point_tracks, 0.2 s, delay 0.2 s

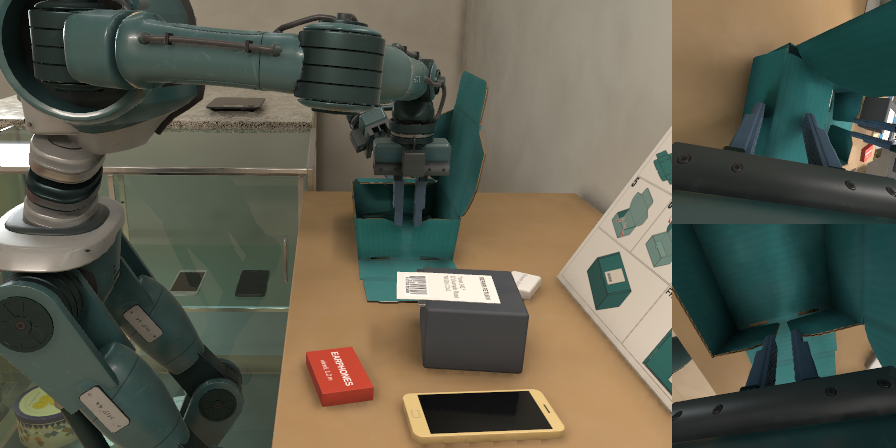R 112 -11 986, -1 94 35, 100 1 -1, 18. L 112 -89 1195, 40 88 -26, 0 -28 -96, 44. Base. Camera 1204, 1 -95 -32
0: (410.8, 140.1, 0.945)
1: (395.0, 216.1, 0.987)
2: (419.4, 216.3, 0.986)
10: (368.1, 122.1, 1.226)
11: (396.2, 169.4, 1.164)
12: (393.1, 181.5, 1.226)
base: (0.000, 0.000, 0.000)

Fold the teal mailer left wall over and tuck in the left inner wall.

0: (411.2, 151.6, 0.949)
1: (393.4, 226.9, 0.990)
2: (419.9, 227.5, 0.990)
10: (363.2, 136.2, 1.175)
11: (396.9, 194.3, 1.165)
12: (393.5, 189.1, 1.227)
